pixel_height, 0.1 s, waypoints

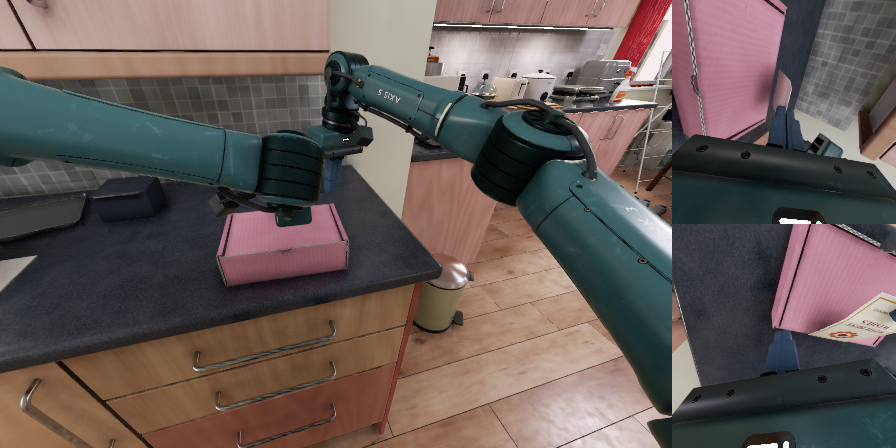R -13 234 507, -15 99 3, -74 -10 -66, 0. L -81 200 410, -18 51 84, -10 -86 50, 0. Base. Camera 356, 0 55 84, 100 0 0

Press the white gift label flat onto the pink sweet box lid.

R301195110500499500500 L292214119500500500501 B500500500
